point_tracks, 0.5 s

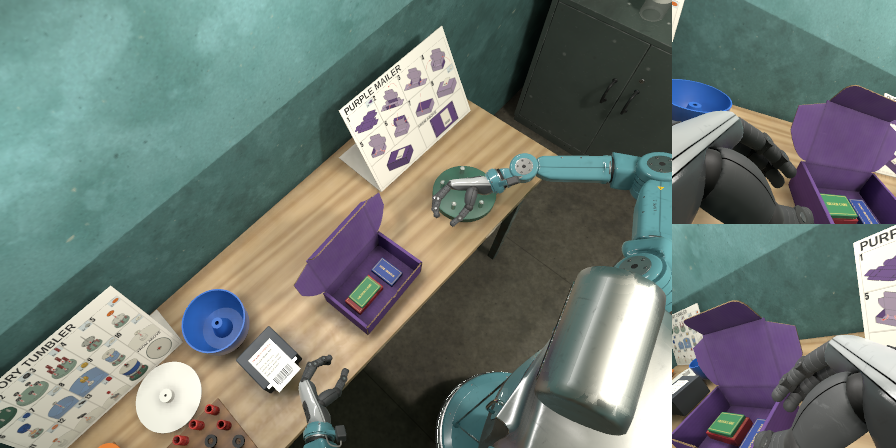R 281 -18 1208, -48 87 10, -81 -48 35, 31, tips 15 24 125, 21 70 125, 4 70 125. L -2 325 1071, 58 -49 65, 80 48 -35, 31, tips 15 -24 125, 21 -69 126, 4 -70 125. Base. Camera 2067, -11 -45 -89
0: (468.4, 174.4, 1.196)
1: (453.7, 220.7, 1.199)
2: (435.9, 211.2, 1.217)
3: (0.015, 0.024, 0.125)
4: (0.021, 0.070, 0.125)
5: (0.004, 0.070, 0.125)
10: (301.1, 405.7, 0.993)
11: (343.3, 373.0, 1.062)
12: (325.4, 359.9, 1.080)
13: (0.015, -0.024, 0.125)
14: (0.021, -0.069, 0.126)
15: (0.004, -0.070, 0.125)
base: (0.000, 0.000, 0.000)

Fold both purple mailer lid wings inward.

0: (456.3, 166.2, 1.214)
1: (440.8, 211.5, 1.217)
2: (423.8, 202.0, 1.235)
3: (0.015, 0.023, 0.124)
4: (0.021, 0.069, 0.125)
10: (287.0, 386.0, 1.012)
11: (329.8, 355.8, 1.080)
12: (313.0, 343.0, 1.098)
13: (0.015, -0.025, 0.124)
14: (0.021, -0.069, 0.125)
15: (0.004, -0.069, 0.126)
